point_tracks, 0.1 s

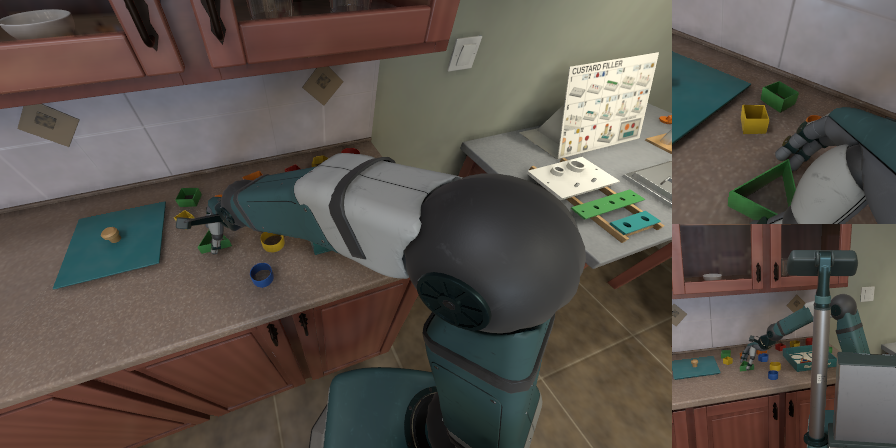R -280 26 619, -42 69 59, -33 -72 61, 62, tips 15 8 124, 24 85 125, 6 85 125. Base. Head 6 50. Camera 1426, 0 -65 -76
0: (221.4, 195.3, 0.548)
1: (213.8, 248.5, 0.594)
2: (211.9, 221.7, 0.644)
3: (0.015, 0.008, 0.124)
4: (0.024, 0.085, 0.125)
5: (0.006, 0.085, 0.125)
base: (0.000, 0.000, 0.000)
head: (0.106, 0.867)

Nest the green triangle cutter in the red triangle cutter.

0: (221.7, 195.1, 0.547)
1: (213.8, 246.9, 0.596)
2: (212.1, 222.8, 0.641)
3: (0.015, 0.015, 0.124)
4: (0.024, 0.080, 0.125)
5: (0.006, 0.080, 0.125)
